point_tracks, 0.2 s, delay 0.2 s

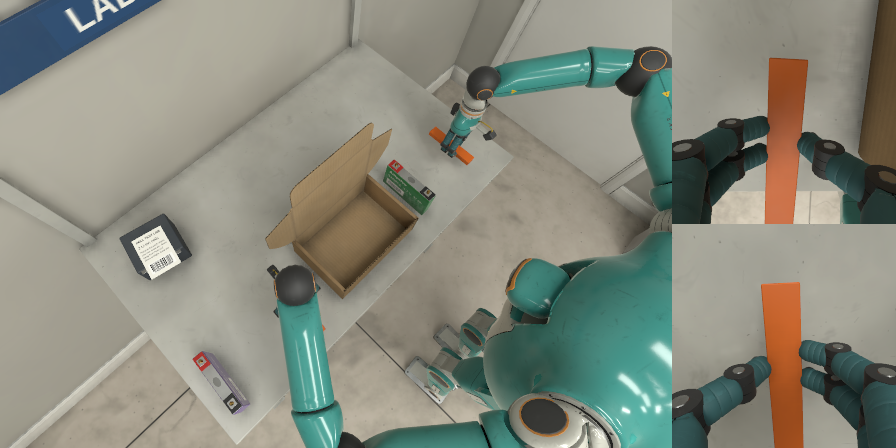R 330 -216 1090, 1 41 91, -71 64 -28, 19, tips 0 -18 144, 12 18 146, -12 18 146. L -86 186 908, -6 34 94, 75 -61 27, 19, tips 0 18 144, 12 -18 146, -12 -18 146. Base. Camera 996, 3 -37 -93
0: (467.2, 116.2, 0.981)
1: (458.7, 140.7, 1.096)
2: (449.9, 148.9, 1.085)
3: (0.000, -0.018, 0.144)
4: (0.012, 0.018, 0.146)
5: (-0.012, 0.018, 0.146)
10: (296.1, 295.3, 0.795)
11: (304.2, 298.4, 0.913)
12: (291.3, 309.6, 0.903)
13: (0.000, 0.018, 0.144)
14: (0.012, -0.018, 0.146)
15: (-0.012, -0.018, 0.146)
base: (0.000, 0.000, 0.000)

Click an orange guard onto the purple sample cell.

0: (463.6, 111.0, 0.905)
1: (453.7, 139.5, 1.017)
2: (447.9, 145.0, 1.011)
3: (0.000, 0.007, 0.132)
4: (0.012, -0.005, 0.136)
5: (-0.012, -0.003, 0.137)
10: (263.8, 315.1, 0.719)
11: (274.8, 318.1, 0.835)
12: (265.7, 325.9, 0.828)
13: (0.000, -0.006, 0.133)
14: (0.012, 0.002, 0.138)
15: (-0.012, 0.002, 0.138)
